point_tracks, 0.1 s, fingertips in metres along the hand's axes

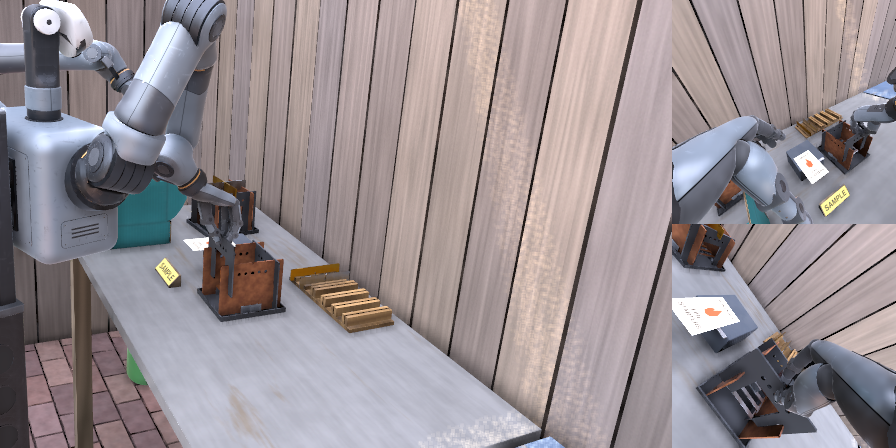R -256 30 1608, 9 98 20, 75 -20 63, 0, tips 17 42 123, 24 56 125, 6 54 123, -13 50 121. L -452 -226 1784, 9 99 -11, -95 5 -31, 96, tips 17 13 122, 29 -106 123, 6 -107 125, -18 -107 121. Camera 751, 10 -94 -33
0: (213.2, 183.4, 1.583)
1: (215.8, 237.6, 1.602)
2: (223.5, 235.8, 1.614)
3 thumb: (0.017, 0.042, 0.123)
4 index: (0.024, 0.056, 0.125)
5 middle: (0.006, 0.054, 0.123)
6 ring: (-0.013, 0.050, 0.121)
10: (148.6, 84.0, 1.796)
11: (127.2, 131.5, 1.765)
12: (175.6, 130.9, 1.802)
13 thumb: (0.017, 0.013, 0.122)
14 index: (0.029, -0.106, 0.123)
15 middle: (0.006, -0.107, 0.125)
16 ring: (-0.018, -0.107, 0.121)

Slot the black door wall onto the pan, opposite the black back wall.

0: (213.0, 190.0, 1.588)
1: (215.5, 243.9, 1.607)
2: (223.1, 242.0, 1.619)
3 thumb: (0.022, 0.078, 0.102)
4 index: (0.022, 0.032, 0.114)
5 middle: (0.006, 0.045, 0.119)
6 ring: (-0.013, 0.045, 0.118)
10: (148.7, 84.0, 1.797)
11: (127.4, 131.5, 1.766)
12: (175.7, 130.9, 1.802)
